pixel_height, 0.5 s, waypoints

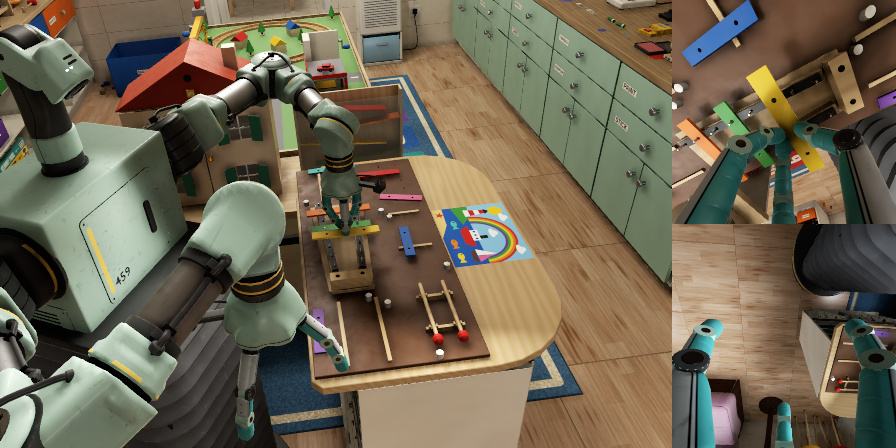R -116 565 465, 0 100 0, 35 0 94, 142, tips 0 -82 147, 71 41 147, -71 41 147. L -37 756 1035, 0 100 -2, 10 -2 -99, 7, tips 0 22 147, 5 -4 146, -5 -4 146. Base. Camera 863, -4 59 81, 100 7 0

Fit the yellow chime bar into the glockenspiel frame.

R275373299500500500500 L337202084501500500505t500478489i476515480m524515480 B500500500
